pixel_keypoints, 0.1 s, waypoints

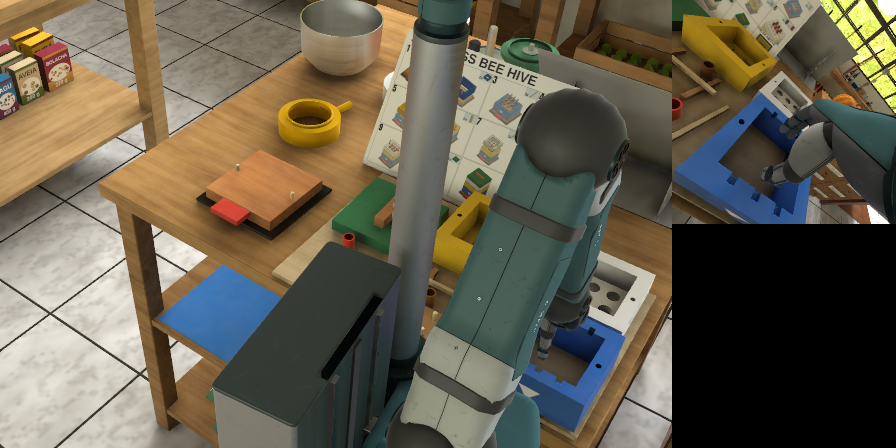R 346 178 1265, -2 74 67, 59 -54 61, 62, tips 15 8 125, 21 85 126, 4 85 125. Base. Camera 1053, 4 -75 -66

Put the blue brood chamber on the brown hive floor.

R731599508702701506725651508t500500500i500500500m500501500 B500500500
